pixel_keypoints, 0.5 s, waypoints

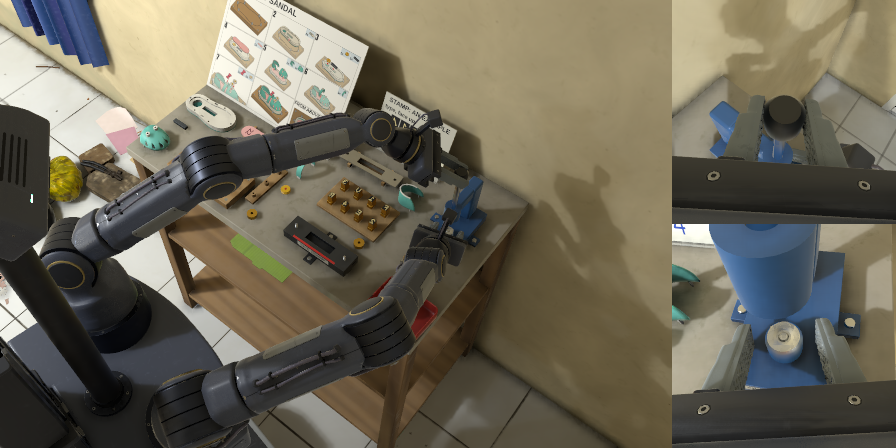R 250 18 1586, 34 -28 90, 91 35 -24, 48. L 252 -98 1424, 82 37 43, -7 82 -57, 29. Base. Camera 1354, 0 -57 -82

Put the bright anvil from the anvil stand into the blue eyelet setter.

R591552469 L576396508622438514622426502 B500500500
